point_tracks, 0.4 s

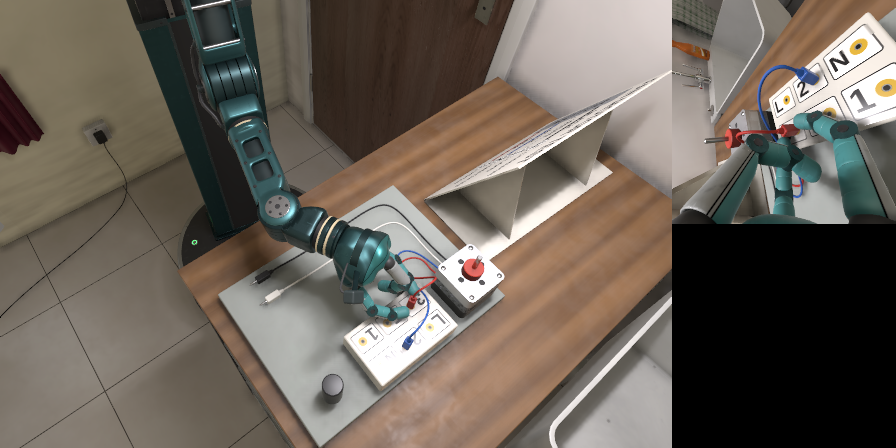R 119 119 733, 71 62 34, -54 16 83, 32, tips 0 29 106, 19 11 152, -19 11 153. Base. Camera 1607, 2 -54 -84
0: (357.8, 253.2, 0.692)
1: (421.6, 297.6, 0.711)
2: (399.4, 298.5, 0.755)
3: (0.000, 0.029, 0.106)
4: (0.019, 0.011, 0.152)
5: (-0.019, 0.011, 0.153)
base: (0.000, 0.000, 0.000)

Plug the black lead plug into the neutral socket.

0: (344.0, 240.0, 0.682)
1: (402.6, 283.1, 0.723)
2: (376.0, 289.3, 0.754)
4: (0.019, 0.011, 0.153)
